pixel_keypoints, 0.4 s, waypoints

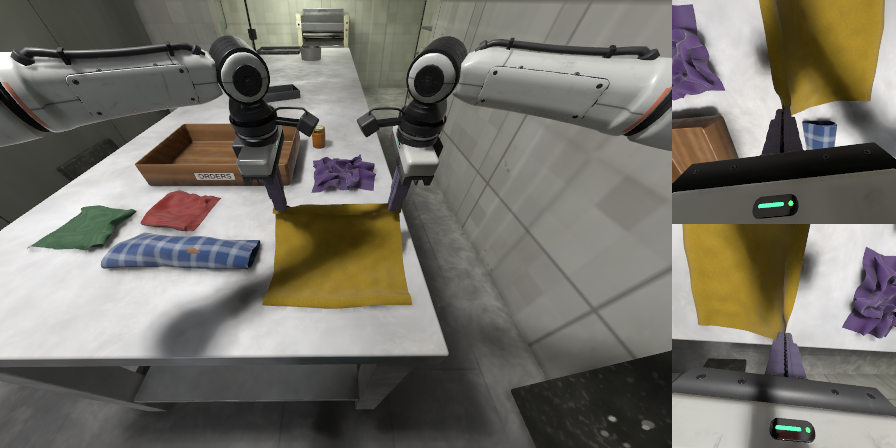R 130 -46 498, 0 58 81, 0 -81 58, 2. L -124 -46 498, 0 58 81, 0 81 -58, 2. Base. Head 0 45. Camera 427, 0 -71 -71

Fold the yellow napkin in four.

R569396536557468527554454533 L432397538444468528446454534 E499500
